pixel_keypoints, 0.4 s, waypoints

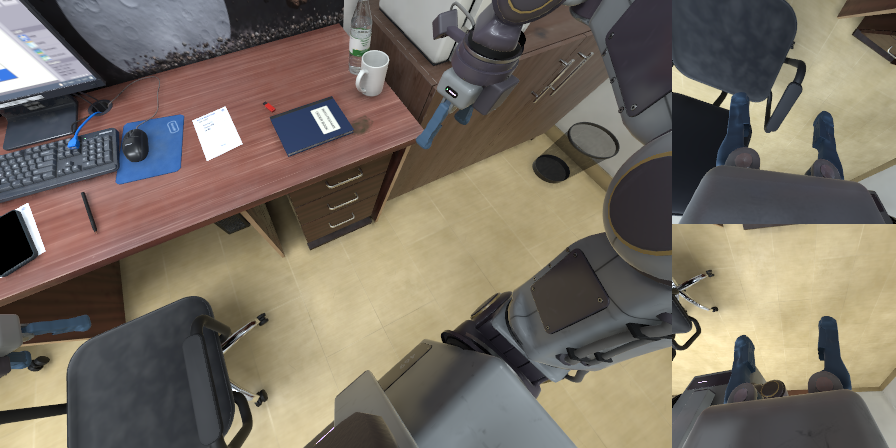R 172 -153 355, 0 38 93, 81 -54 22, 72. L -439 180 345, 0 38 93, 81 -54 22, 72. Base. Camera 1271, 0 -38 -93

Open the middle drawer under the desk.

R611272682547377616590370623 L110692501 B500500500
